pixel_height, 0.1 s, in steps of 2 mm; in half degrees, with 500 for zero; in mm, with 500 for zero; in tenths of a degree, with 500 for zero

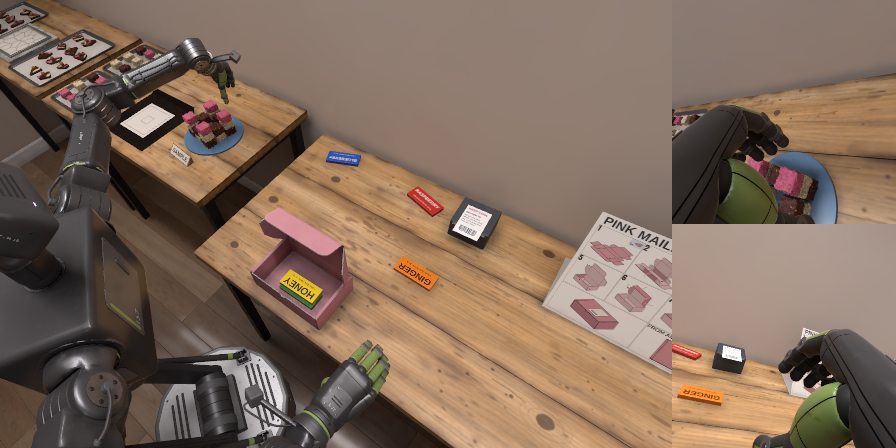R -19 745 231, 25 76 60, 69 -57 44, 64, tips 16 7 125, 21 86 125, 4 86 125, -13 86 122, -27 89 109. L -409 734 1110, 0 100 2, -1 2 -100, 69, tips 15 -5 124, 21 -89 125, 4 -89 125, -13 -90 122, -28 -91 109. Base. Camera 1842, -6 80 60, 100 8 0

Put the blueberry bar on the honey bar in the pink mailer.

R355361549t501500499i500500500m500500500r500500500l500500500 L227089554501499500501t500500500i500500500m500500500r500501500l500500500 B500500500
